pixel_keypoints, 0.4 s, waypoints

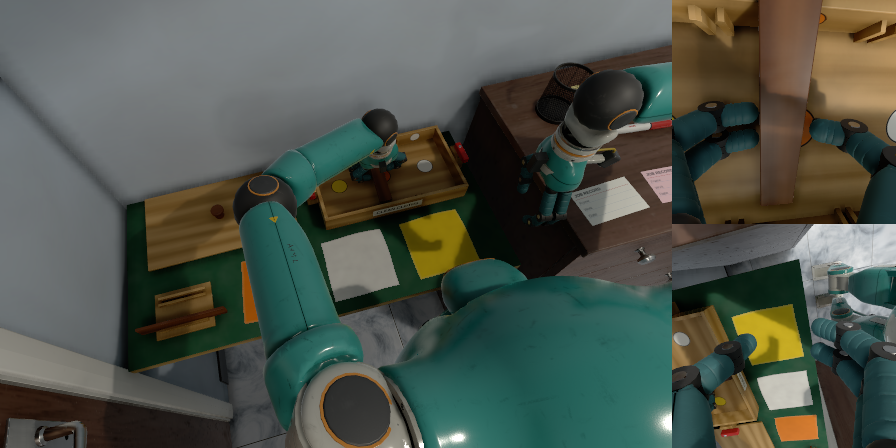R 339 -39 691, 2 48 88, 10 87 -48, 45, tips 0 -32 145, 12 31 146, -12 31 146. L 103 -130 981, 9 23 97, 96 -27 -3, 38, tips 0 28 130, 12 -27 130, -12 -27 130. Base. Camera 814, -3 -48 -87

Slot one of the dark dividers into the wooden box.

R724402500685441502698491498t500500500i500500500m500500500 L548390503559414502534424503t500500500i500500500m500500500 B500500500
